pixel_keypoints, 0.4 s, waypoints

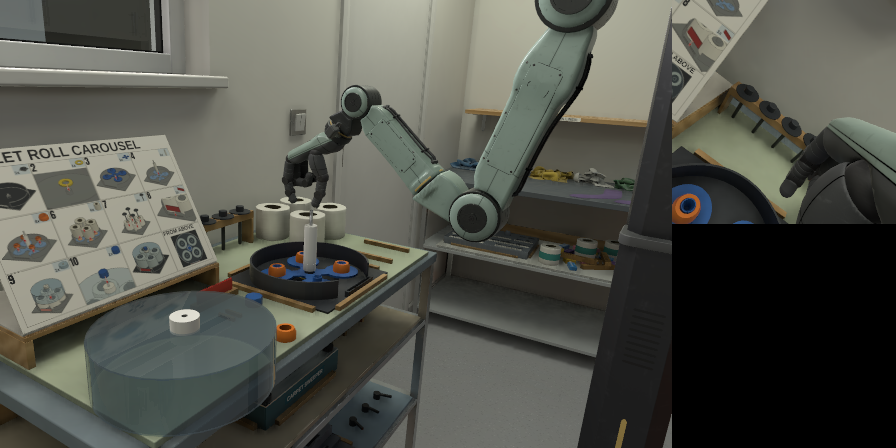R -74 -60 1209, -6 96 28, -86 -19 48, 26, tips 20 25 148, 20 88 150, 8 52 88, -14 48 79. Base. Camera 1342, 5 -96 -27

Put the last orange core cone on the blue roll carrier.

R466385427475470427455465430t500500500i500499500m500500501r500500500 B500500500
